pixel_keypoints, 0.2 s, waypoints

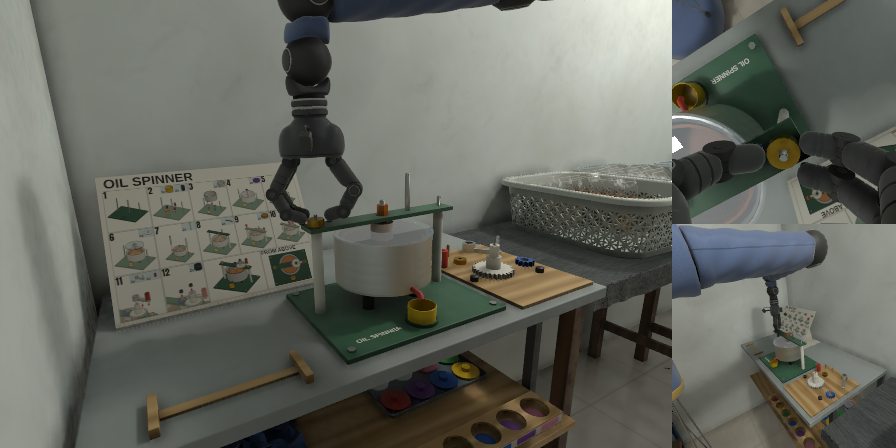R -36 -6 685, 4 97 25, -99 1 12, 28, tips 0 -28 158, 15 22 161, -15 23 160. Base. Camera 353, -4 -97 -25

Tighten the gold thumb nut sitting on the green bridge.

R475390499493490513465496484t500501500i500503500m500502500 B500500500
